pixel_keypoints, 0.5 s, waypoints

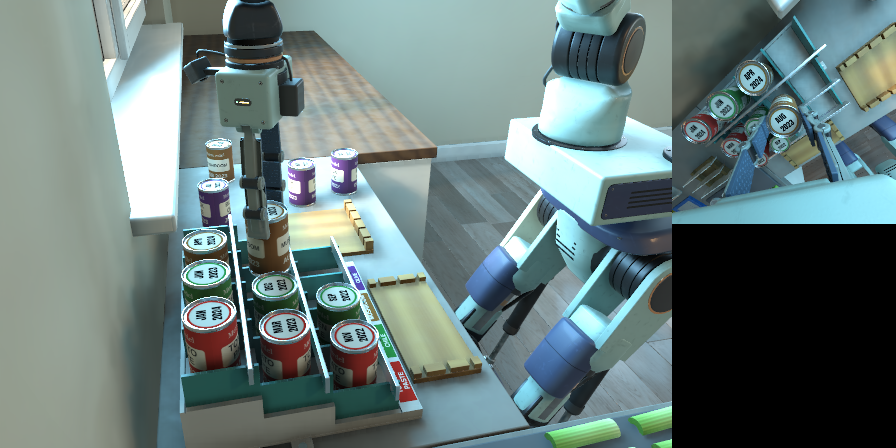R -88 -18 714, 1 88 48, 20 -47 86, 52. Base. Camera 1299, 0 -88 -48

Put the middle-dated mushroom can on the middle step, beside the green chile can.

R423358511422510518436477502 B500500500
